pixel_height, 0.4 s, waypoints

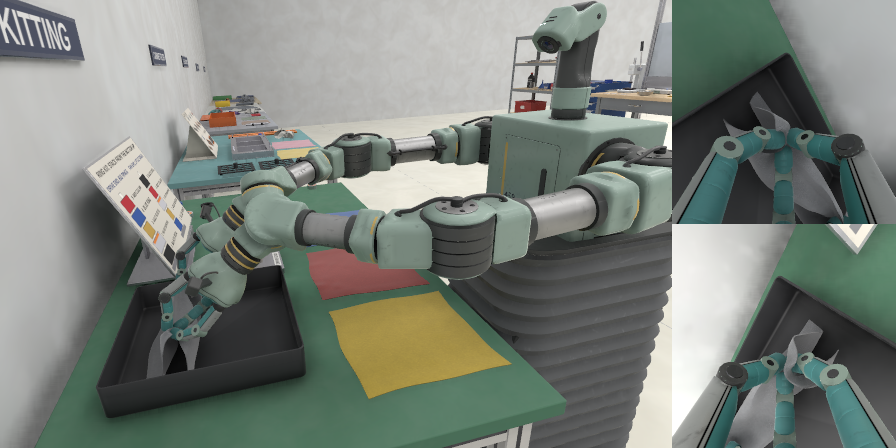R -321 387 717, -71 68 -18, 66 73 16, 1, tips 0 -6 147, 6 6 148, -8 6 145. L -281 387 553, -71 68 -17, -66 -73 -17, 4, tips 0 11 144, 6 -3 143, -10 -6 142. Base. Camera 481, -2 37 93, 100 5 0

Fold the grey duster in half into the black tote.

R197285076500500496510t500517490i478484483m517489488 L189334076501500496496t500489494i485508490m510506493 B500500500
